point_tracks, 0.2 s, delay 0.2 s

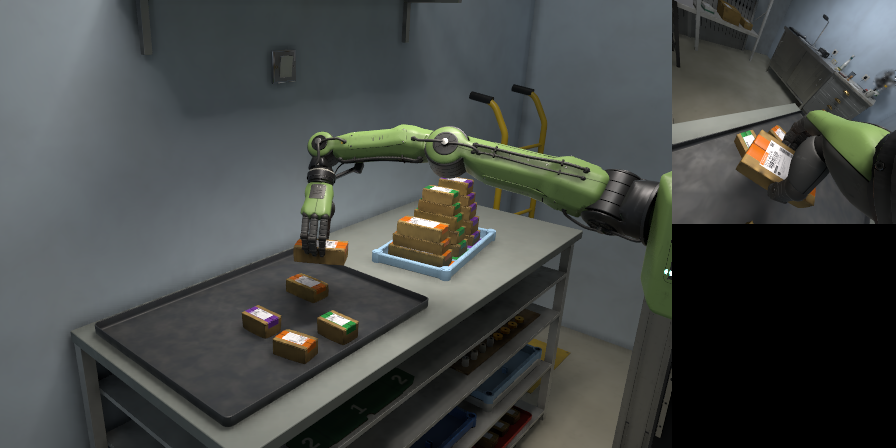R -30 47 1330, 0 94 33, -18 32 -93, 54, tips 14 12 124, 21 81 125, 4 81 125, -12 81 121. Base. Camera 1438, 2 -94 -34
0: (321.3, 192.8, 1.290)
1: (324.8, 238.3, 1.364)
2: (318.2, 250.1, 1.295)
3: (0.014, 0.012, 0.124)
4: (0.021, 0.081, 0.125)
5: (0.004, 0.081, 0.125)
6: (-0.012, 0.081, 0.121)
base: (0.000, 0.000, 0.000)

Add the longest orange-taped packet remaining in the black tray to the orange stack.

0: (323.1, 191.4, 1.295)
1: (325.8, 238.1, 1.361)
2: (320.5, 247.3, 1.306)
3: (0.013, 0.028, 0.122)
4: (0.021, 0.072, 0.124)
5: (0.004, 0.075, 0.124)
6: (-0.013, 0.079, 0.122)
base: (-0.084, 0.008, -0.202)
